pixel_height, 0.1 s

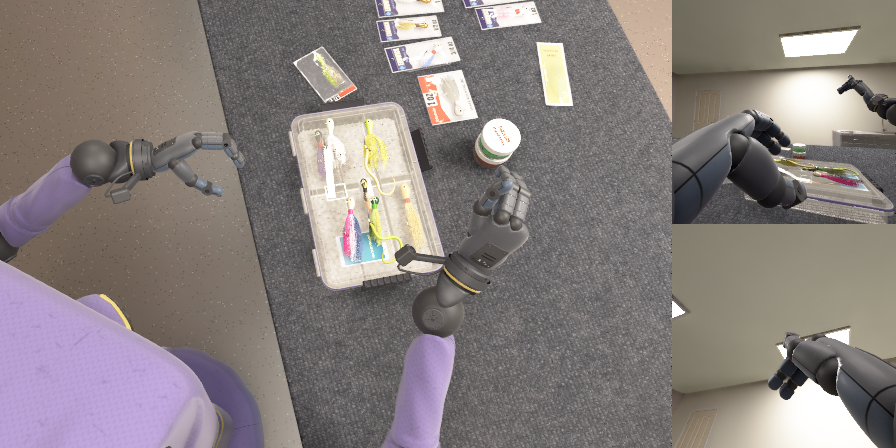R 263 662 309, 33 -4 94, 34 -93 -16, 0, tips 44 84 67, 26 41 107, 7 41 107. L -129 844 391, 82 49 -30, -56 55 -62, 48, tips 16 -9 106, 26 -72 106, 7 -72 106. Camera 1000, 6 94 34, 100 -6 0

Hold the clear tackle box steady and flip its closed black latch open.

R496191310487489494500t500500500i500500500m500500500 L235178148509499505501t500500500i500501500m500500501
